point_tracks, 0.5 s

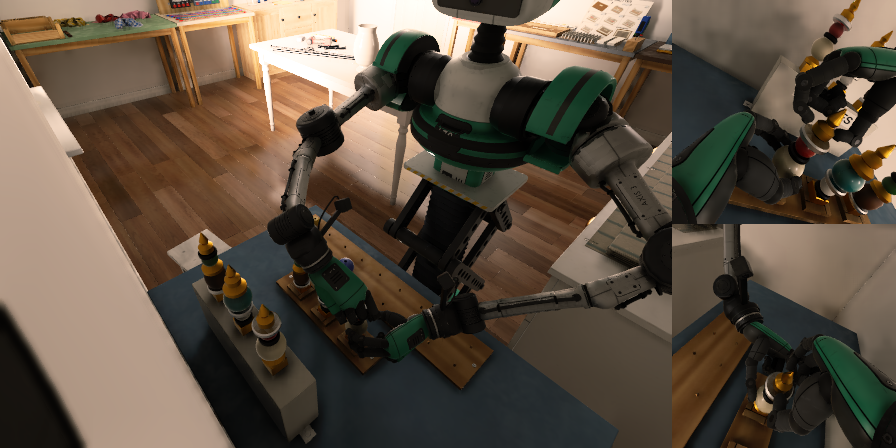R 43 165 675, 22 64 74, 65 47 -59, 20, tips 17 22 106, 17 71 107, 7 44 74, -9 40 66, -22 39 60. L 46 213 713, -82 -6 56, 49 -57 66, 39, tips 15 -17 125, 24 -70 126, 6 -71 125, -10 -42 56, -22 -42 51. Base. Camera 702, 1 -76 -66
0: (345.3, 274.9, 0.586)
1: (350.2, 300.6, 0.687)
2: (364.3, 313.3, 0.663)
3: (0.017, 0.022, 0.106)
4: (0.017, 0.071, 0.107)
5: (0.007, 0.044, 0.074)
6: (-0.009, 0.040, 0.066)
7: (-0.022, 0.039, 0.060)
10: (412.1, 339.8, 0.645)
11: (363.3, 314.9, 0.732)
12: (350.7, 336.6, 0.694)
13: (0.015, -0.017, 0.125)
14: (0.024, -0.070, 0.126)
15: (0.006, -0.071, 0.125)
16: (-0.010, -0.042, 0.056)
17: (-0.022, -0.042, 0.051)
base: (0.000, 0.000, 0.000)

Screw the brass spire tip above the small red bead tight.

0: (345.6, 276.0, 0.588)
1: (351.6, 302.3, 0.687)
2: (363.4, 313.1, 0.667)
3: (0.017, 0.023, 0.106)
4: (0.018, 0.061, 0.108)
5: (0.007, 0.044, 0.073)
7: (-0.021, 0.039, 0.060)
10: (412.1, 339.8, 0.645)
11: (361.8, 317.5, 0.727)
12: (352.4, 333.7, 0.699)
13: (0.017, -0.048, 0.116)
14: (0.022, -0.055, 0.122)
15: (0.005, -0.055, 0.120)
16: (-0.010, -0.042, 0.057)
17: (-0.021, -0.042, 0.051)
